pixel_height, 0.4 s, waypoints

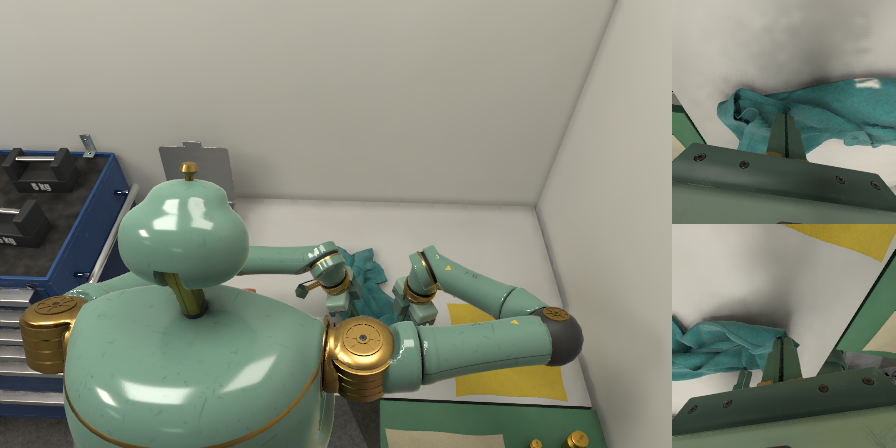R 148 1045 637, -16 98 -7, 39 0 -92, 2. L 32 1079 695, 32 95 -4, 14 0 99, 1. Base. Camera 1131, -1 74 68, 100 1 0

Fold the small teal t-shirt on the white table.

R403326086500500500498 L342306085500505502499 B500500500
